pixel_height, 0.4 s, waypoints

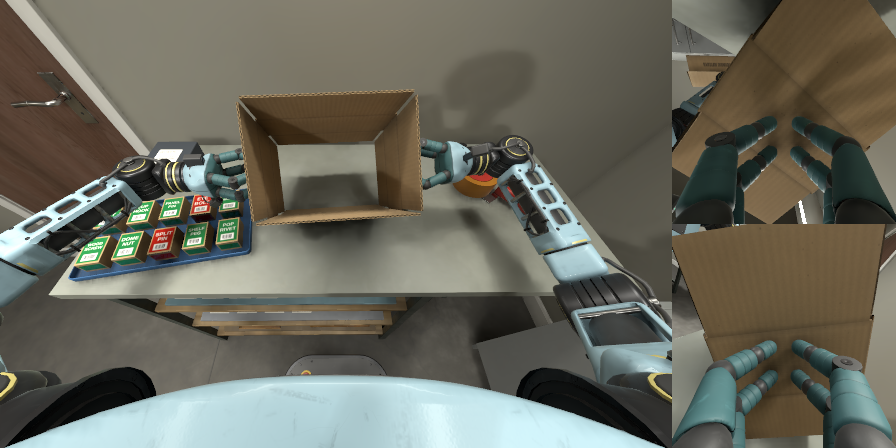R 140 320 365, -99 4 -10, -11 -58 81, 15, tips 18 -15 131, 19 16 132, -19 15 131, -19 -15 131. L -159 321 348, 99 4 10, -10 0 99, 14, tips 19 16 131, 19 -15 131, -19 -15 131, -19 15 131. Base. Head 0 55. Camera 490, 0 82 57, 100 0 0

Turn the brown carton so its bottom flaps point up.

R399168169500500499505i500506503m500500500r500499500 L260173168500500501501t500500500i500500500m500493503r500500501 B500496503
